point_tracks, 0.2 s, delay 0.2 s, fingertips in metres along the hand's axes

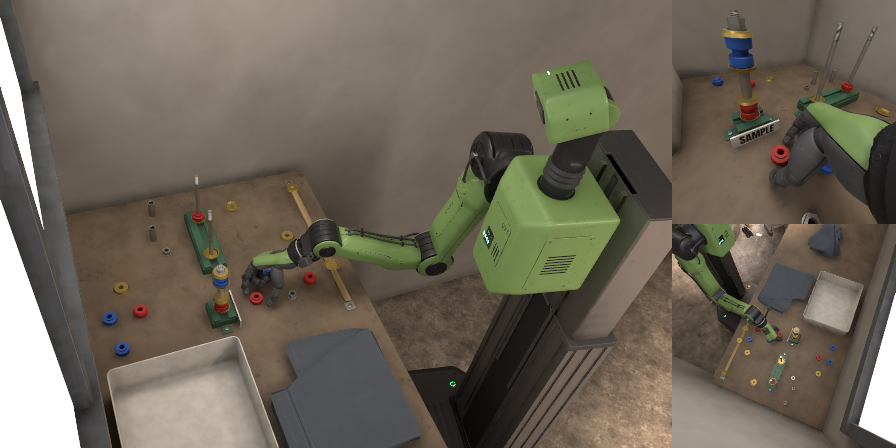R -183 167 1587, -31 89 34, -89 -40 23, 29, tips 15 16 124, 15 77 126, 6 43 74, -10 40 66. Base. Camera 2109, 11 -68 -73
0: (271.0, 249.5, 1.547)
1: (266.0, 298.9, 1.582)
2: (248.0, 290.1, 1.593)
3 thumb: (0.015, 0.016, 0.124)
4 index: (0.015, 0.077, 0.126)
5 middle: (0.006, 0.043, 0.074)
6 ring: (-0.010, 0.040, 0.066)
base: (0.000, 0.000, 0.000)

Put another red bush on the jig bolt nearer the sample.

0: (271.1, 249.5, 1.547)
1: (262.6, 297.2, 1.584)
2: (251.3, 291.7, 1.591)
3 thumb: (0.015, 0.029, 0.124)
4 index: (0.015, 0.063, 0.126)
